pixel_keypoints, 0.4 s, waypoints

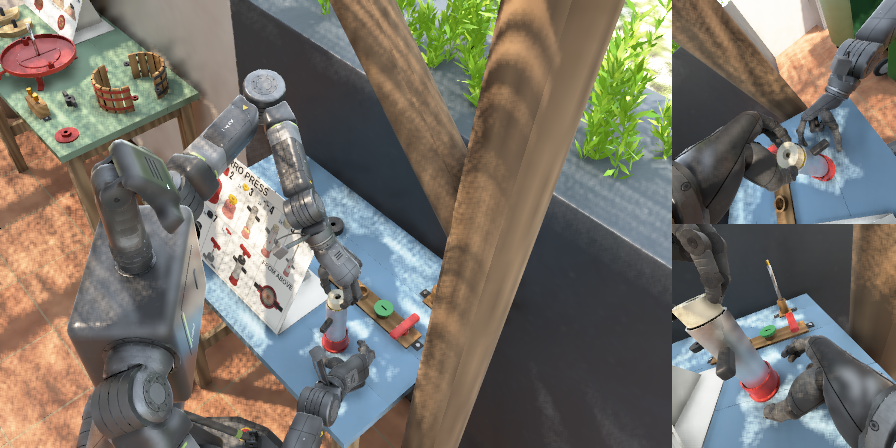R 14 296 1512, -25 -19 95, 96 -19 21, 79, tips 15 0 125, 23 94 126, 6 94 126, -10 40 66, -22 40 59. L 3 159 1437, -2 67 74, -79 -47 40, 34, tips 15 -22 124, 24 -71 125, 6 -70 125, -10 -43 56, -22 -42 51. Base. Camera 1352, 2 -68 -74

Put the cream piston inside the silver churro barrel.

R519719500486695500524681499t500499500i500500500m500500500r500500500l500500499 L502560505493603503507617507t502478494i498513497m499511496r500500500l500500500 B500500500
